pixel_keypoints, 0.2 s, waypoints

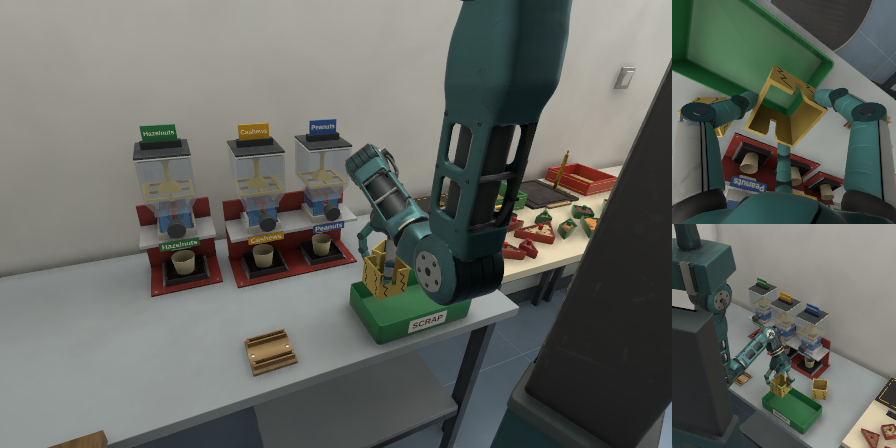R 110 87 798, -5 88 48, -91 16 -38, 75, tips 0 -42 151, 41 24 152, -41 24 152. Base. Camera 611, 4 -87 -49

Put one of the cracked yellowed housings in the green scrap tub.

R560492502569559498537570507t500507499i480490496m520491496 B500500499
